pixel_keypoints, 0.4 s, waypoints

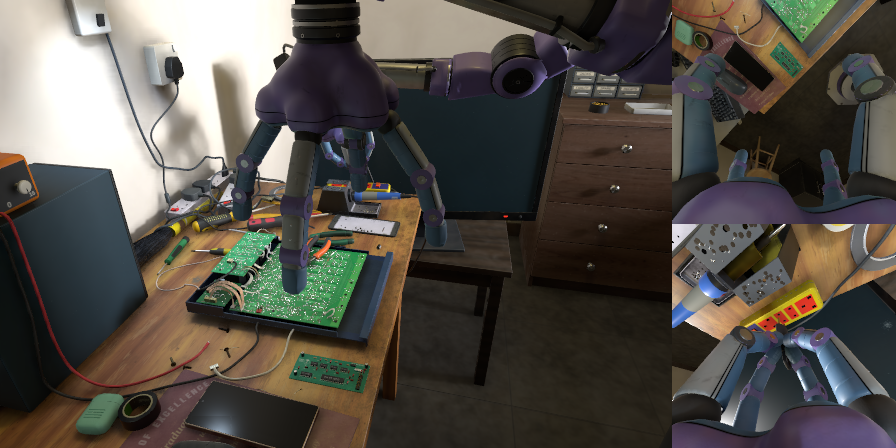R 46 -164 1171, 25 67 70, -5 -72 70, 7, tips 0 -14 177, 12 -1 176, 2 13 177, -15 -1 178. L -3 -6 474, 3 88 48, 30 -46 83, 195, tips 0 110 179, 110 0 179, 0 -110 179, -110 0 179. Camera 506, -3 -88 -48

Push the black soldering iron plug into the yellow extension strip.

R507352501516410503516404498t500503499i496501498m498495497r507500496 L492325500
